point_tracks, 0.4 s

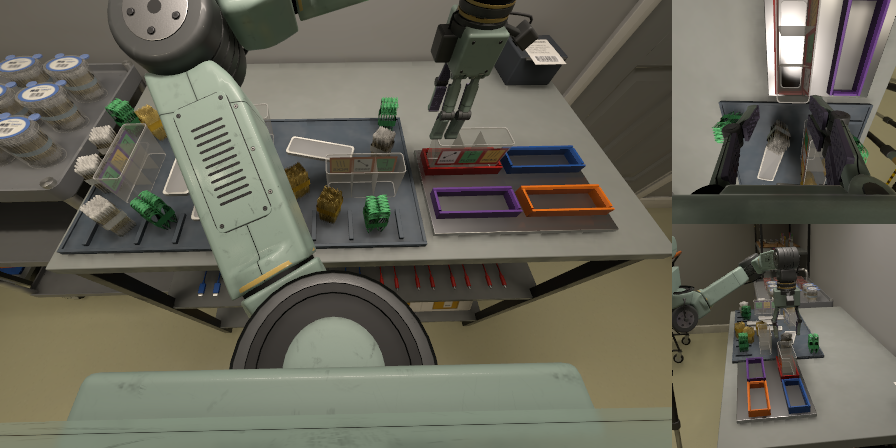R 185 -192 466, 0 50 87, 4 87 -50, 63. Base. Head -1 60. Camera 432, 0 -50 -87
0: (469.6, 40.2, 0.362)
1: (434.2, 99.9, 0.487)
2: (445.2, 130.9, 0.445)
base: (0.000, 0.000, 0.000)
head: (-0.019, 1.046)

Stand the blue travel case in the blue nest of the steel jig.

0: (396.0, 35.2, 0.371)
1: (379.4, 95.6, 0.495)
2: (386.1, 125.2, 0.454)
